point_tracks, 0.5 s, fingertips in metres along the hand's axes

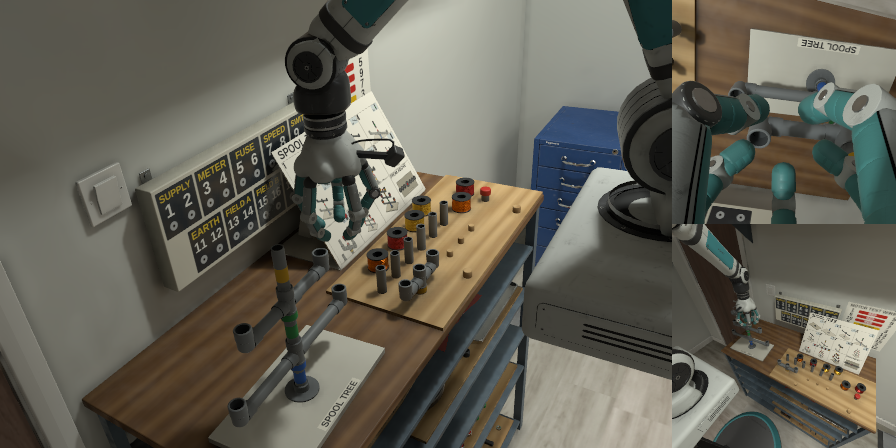R 3 -1 919, 11 86 50, -96 21 -16, 43, tips 0 -30 147, 28 -9 146, 17 24 146, -17 24 146, -28 -9 146. Base. Camera 767, -10 -86 -50
0: (327.8, 149.8, 0.860)
1: (356.5, 218.0, 0.924)
2: (316.8, 226.9, 0.914)
3 thumb: (0.000, -0.030, 0.147)
4 index: (0.028, -0.009, 0.146)
5 middle: (0.017, 0.024, 0.146)
6 ring: (-0.017, 0.024, 0.146)
7 little: (-0.028, -0.009, 0.146)
base: (0.000, 0.000, 0.000)

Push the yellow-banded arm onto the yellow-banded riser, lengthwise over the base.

0: (374.4, 162.0, 0.961)
1: (395.2, 220.5, 1.033)
2: (363.8, 232.6, 1.010)
6 ring: (-0.017, 0.023, 0.146)
7 little: (-0.028, -0.009, 0.147)
